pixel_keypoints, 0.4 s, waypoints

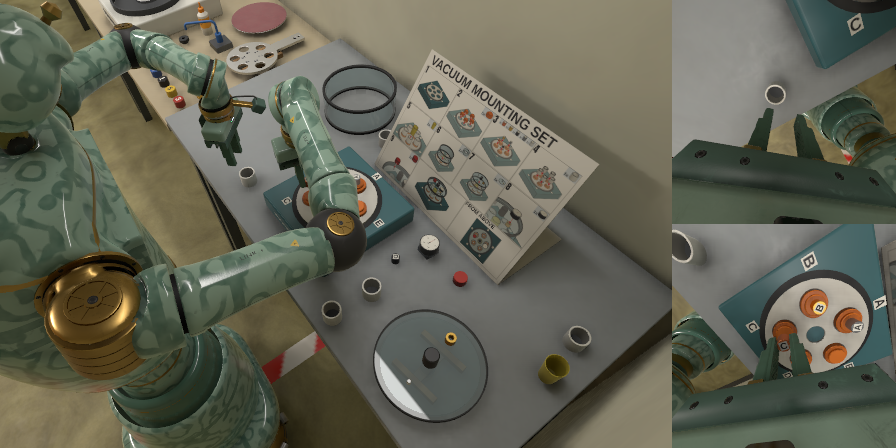R -60 -96 970, 7 58 81, 94 -30 14, 17. L -233 -159 1029, 6 58 81, -18 81 -56, 30. Base. Camera 842, -6 -58 -81

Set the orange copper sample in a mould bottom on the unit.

R466389522469450521477445518 L384335500394408500401384500 B500500500
